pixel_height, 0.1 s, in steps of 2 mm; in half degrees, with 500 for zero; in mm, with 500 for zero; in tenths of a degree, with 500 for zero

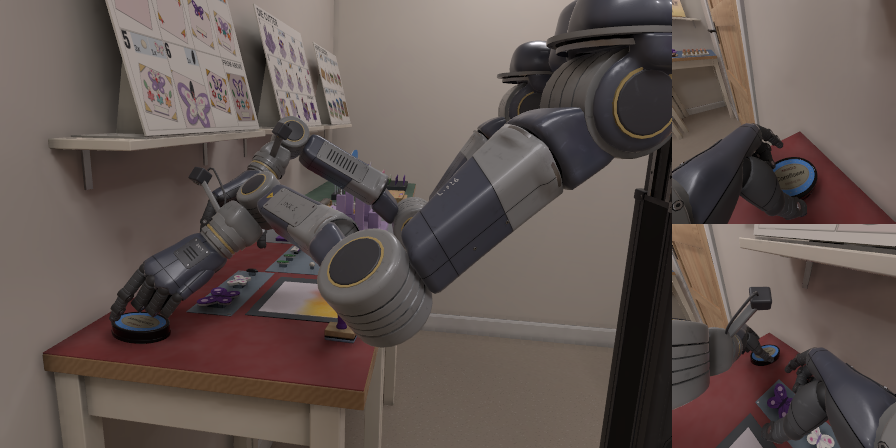R -174 212 808, 11 87 -49, -97 -1 -23, 55, tips 15 -1 125, 15 94 125, 6 44 75, -10 40 66, -21 39 60. L -281 275 680, -56 79 27, 46 2 89, 56, tips 15 1 125, 15 -95 125, 6 -43 74, -10 -40 66, -22 -39 60. Base. Camera 1144, 0 22 98, 100 -1 0

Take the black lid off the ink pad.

R232241466500500500501t500500500i500500500m500500500r500501500l501500500 L144306432500499500501t500500500i500499500m500500500r500500500l501500500 B500500500
